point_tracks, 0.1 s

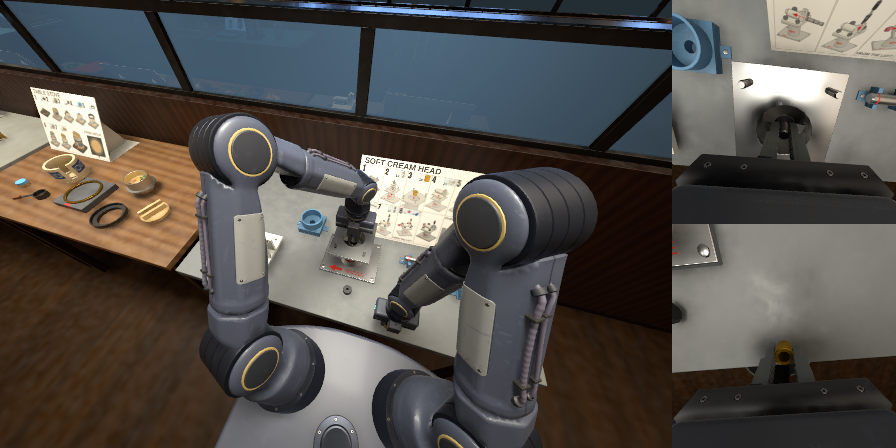R 160 298 673, 0 61 79, 96 22 -17, 24. L 58 45 730, 0 61 79, 96 21 -16, 13. Base. Camera 743, 0 -61 -79
0: (396.8, 309.8, 0.579)
1: (380.8, 319.9, 0.677)
2: (395.4, 324.3, 0.670)
10: (355.5, 213.1, 0.635)
11: (357.9, 238.0, 0.727)
12: (347.9, 235.8, 0.733)
base: (0.000, 0.000, 0.000)

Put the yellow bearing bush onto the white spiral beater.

0: (400.6, 304.4, 0.552)
1: (384.9, 316.1, 0.650)
2: (396.9, 319.7, 0.644)
10: (355.6, 213.1, 0.635)
11: (356.8, 237.9, 0.728)
12: (349.0, 236.1, 0.732)
